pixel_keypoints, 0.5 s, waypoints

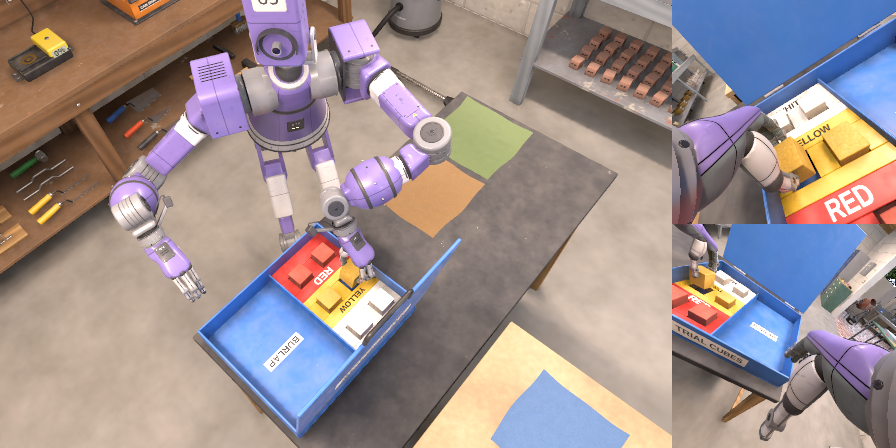R -376 133 1281, 5 55 83, 67 60 -44, 96, tips 15 -12 123, 21 106 124, 4 106 125, -13 107 122. L 47 126 1371, -7 55 83, -73 -59 33, 44, tips 15 -16 124, 24 -75 125, 6 -75 126, -10 -43 56. Base. Camera 1300, -6 -55 -83

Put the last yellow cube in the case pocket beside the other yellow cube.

R337541500t500500500i500500500r500500500 L519535503509560501522577505t502475495i499511498m500513497r500500500
